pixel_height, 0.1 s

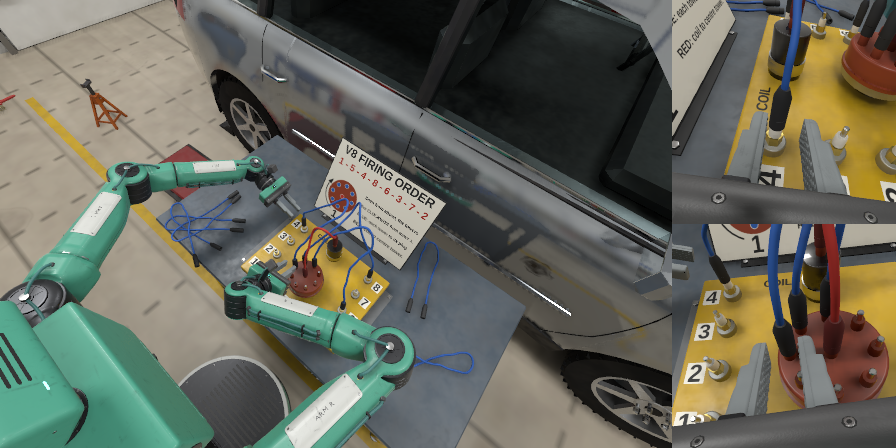R -97 853 371, 46 57 68, 83 0 -56, 22. L -101 905 609, 71 35 -61, -65 0 -76, 26. Base. Camera 1023, 5 85 53, 100 -6 0

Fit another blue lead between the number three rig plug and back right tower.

R284267191500500500500 L280206134500500500506 B500500500
